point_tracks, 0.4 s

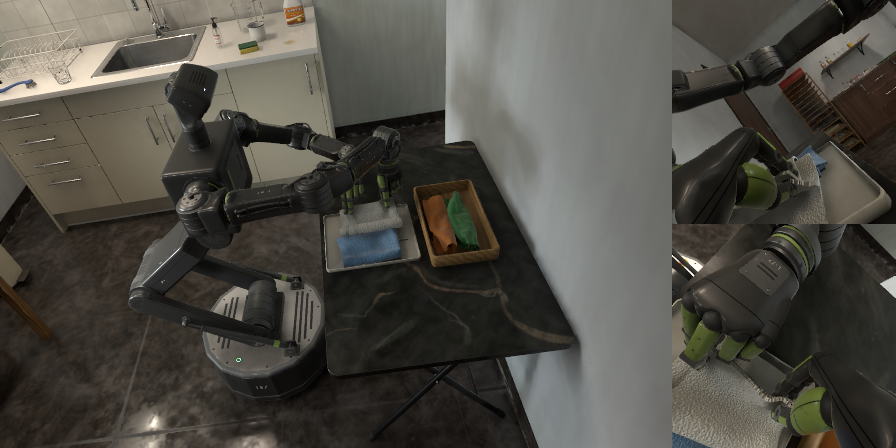R 161 -65 1486, 11 99 12, 9 -13 99, 1, tips 15 37 125, 24 52 126, 6 54 126, -10 43 56, -22 42 51. L 41 -44 1504, 10 99 -8, 10 7 99, 1, tips 14 -35 126, 25 -51 126, 6 -53 127, -10 -43 56, -22 -41 51. Base. Camera 1029, -15 -73 -66
0: (382.1, 164.4, 1.472)
1: (386.1, 202.8, 1.476)
2: (386.0, 202.2, 1.497)
3: (0.015, 0.037, 0.125)
4: (0.024, 0.052, 0.126)
5: (0.006, 0.054, 0.126)
6: (-0.010, 0.043, 0.056)
7: (-0.022, 0.042, 0.051)
10: (344.1, 172.1, 1.514)
11: (348.0, 209.4, 1.515)
12: (347.5, 208.8, 1.494)
13: (0.014, -0.035, 0.126)
14: (0.025, -0.051, 0.126)
15: (0.006, -0.053, 0.127)
16: (-0.010, -0.043, 0.056)
17: (-0.022, -0.041, 0.051)
base: (0.000, 0.000, 0.000)

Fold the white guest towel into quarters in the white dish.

0: (382.3, 165.3, 1.483)
1: (386.3, 203.4, 1.488)
2: (386.1, 202.9, 1.507)
3: (0.016, 0.053, 0.120)
4: (0.022, 0.045, 0.123)
5: (0.006, 0.047, 0.123)
6: (-0.011, 0.043, 0.056)
7: (-0.021, 0.041, 0.051)
10: (344.3, 172.5, 1.526)
11: (348.1, 209.5, 1.526)
12: (347.6, 208.9, 1.506)
13: (0.016, -0.054, 0.120)
14: (0.022, -0.044, 0.123)
15: (0.005, -0.043, 0.122)
16: (-0.010, -0.043, 0.055)
17: (-0.021, -0.041, 0.051)
